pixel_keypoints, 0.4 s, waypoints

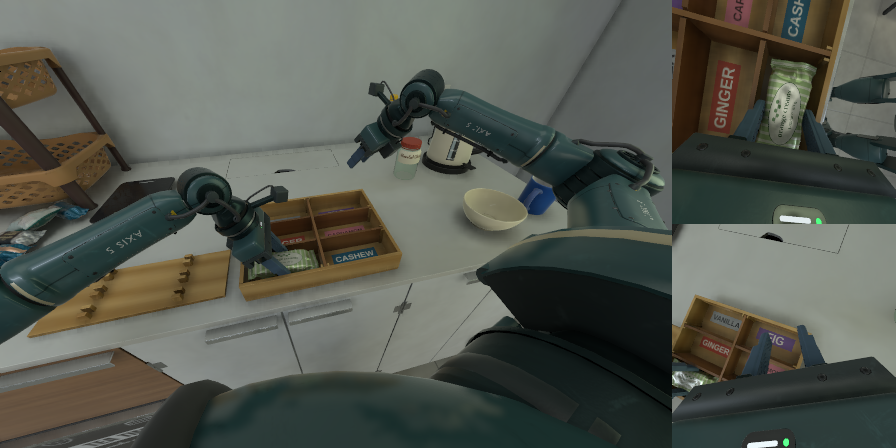R 56 -162 564, -44 30 84, 70 -47 54, 37. L -114 78 477, 39 61 68, 25 65 -72, 52. Base. Head -30 42. Camera 1347, 0 -74 -67

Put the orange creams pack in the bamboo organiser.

R551356500514408501528398500 L410503504448577500445535509 B500500500
